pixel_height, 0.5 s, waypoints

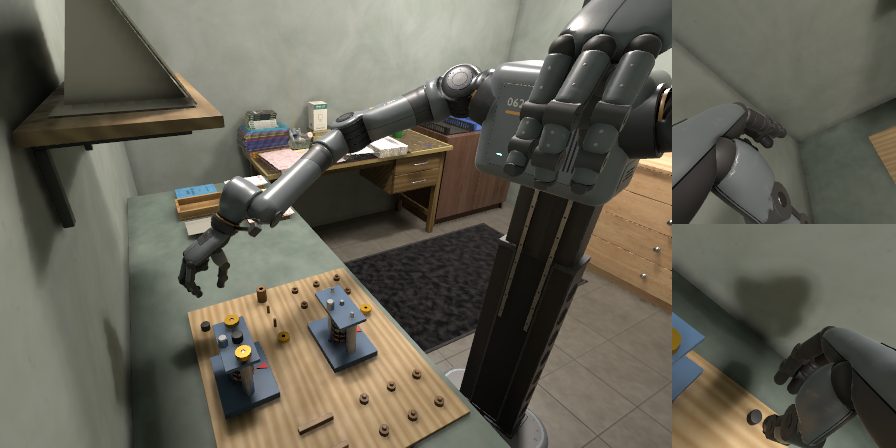R -283 527 662, 1 100 -2, -86 0 -50, 34, tips 16 22 124, 26 72 125, 6 72 125, -13 40 67. L 192 88 296, 0 100 0, 76 0 65, 96, tips 17 13 122, 29 -106 123, 6 -107 125, -18 -107 121. Base. Camera 674, 1 48 88, 100 -1 0

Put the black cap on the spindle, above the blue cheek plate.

R197292123500510501500t500500500i500500500m500500500r500500500 L564148586500500500500 B500500500
